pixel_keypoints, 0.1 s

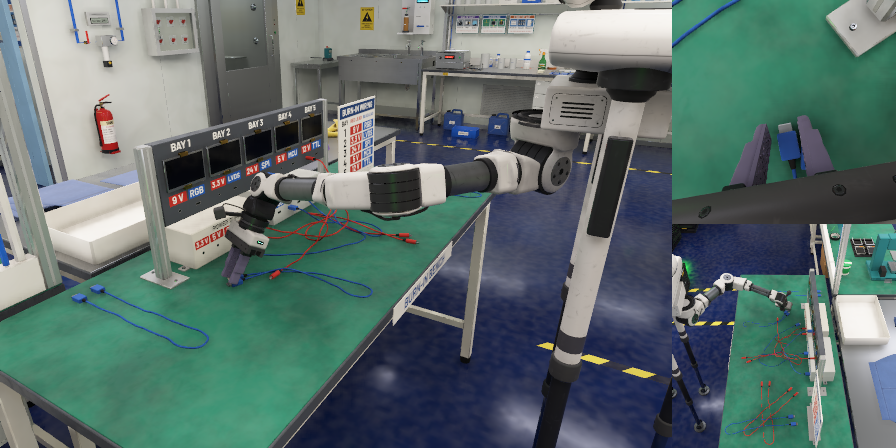R -248 121 1138, -40 91 7, -61 -33 72, 29. Base. Camera 587, -1 -92 -39

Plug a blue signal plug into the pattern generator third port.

R416510505401585505392573505 B500500500
